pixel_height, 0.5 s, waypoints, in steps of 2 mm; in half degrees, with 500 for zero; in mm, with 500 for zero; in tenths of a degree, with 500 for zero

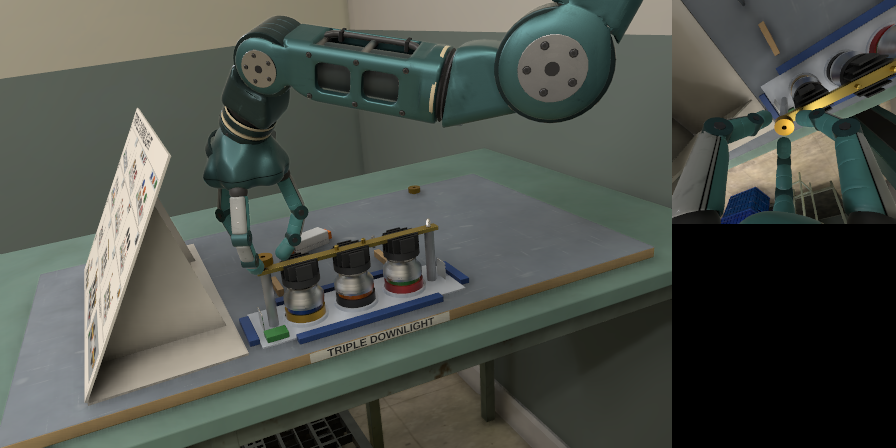R -123 279 653, -1 100 0, 77 1 -64, 33, tips 0 -25 152, 22 12 153, -22 13 152. Base. Camera 1219, -4 36 93, 99 11 0

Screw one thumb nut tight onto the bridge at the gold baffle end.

R261253470500490500499t500500500i501500500m500500500 B500500500
